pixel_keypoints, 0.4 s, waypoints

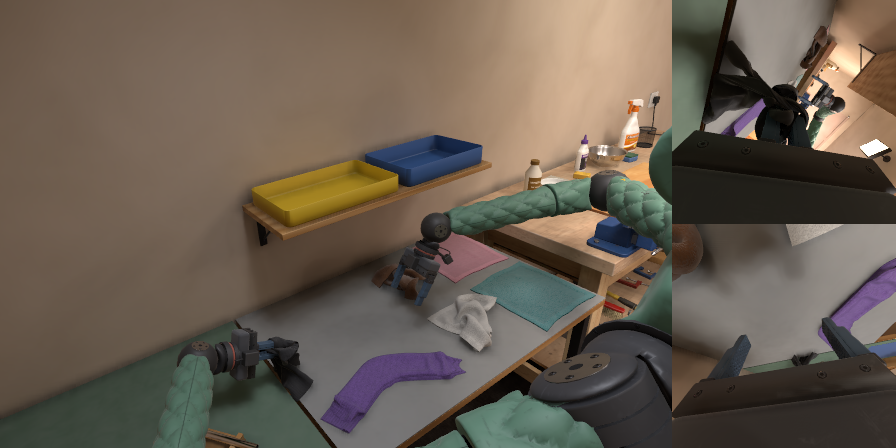R 208 201 1292, -38 91 16, 50 35 -79, 100. L -146 314 1114, 79 3 61, 6 -100 -3, 11. Camera 856, -6 -90 -43

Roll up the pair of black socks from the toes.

R586545500557586500582615500 L397691497441673497440687497
